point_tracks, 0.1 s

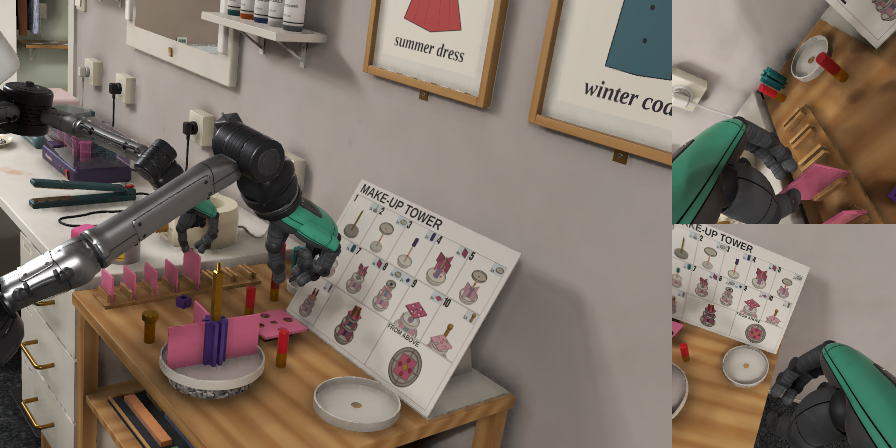R -58 63 1046, -25 80 54, 87 -6 49, 13, tips 15 33 125, 23 61 125, 7 61 126, -10 40 66, -22 39 59. L -287 43 1641, -25 83 49, -81 10 -58, 16, tips 15 -31 124, 24 -62 125, 7 -62 125, -10 -41 66, -22 -39 59. Base. Camera 1432, 11 -94 -32
0: (311.5, 195.4, 0.981)
1: (278.0, 273.3, 1.038)
2: (301.1, 271.0, 1.054)
3: (0.015, 0.033, 0.125)
4: (0.023, 0.061, 0.125)
5: (0.007, 0.061, 0.126)
6: (-0.010, 0.040, 0.066)
7: (-0.022, 0.039, 0.059)
10: (202.6, 193.9, 1.582)
11: (184.3, 245.7, 1.630)
12: (200.4, 243.6, 1.651)
13: (0.015, -0.031, 0.124)
14: (0.024, -0.062, 0.125)
15: (0.007, -0.062, 0.125)
16: (-0.010, -0.041, 0.066)
17: (-0.022, -0.039, 0.059)
base: (0.000, 0.000, 0.000)

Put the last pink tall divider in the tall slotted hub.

4: (0.024, 0.061, 0.126)
7: (-0.021, 0.040, 0.059)
10: (202.2, 201.4, 1.587)
11: (184.1, 252.8, 1.636)
12: (199.9, 250.7, 1.656)
16: (-0.010, -0.040, 0.066)
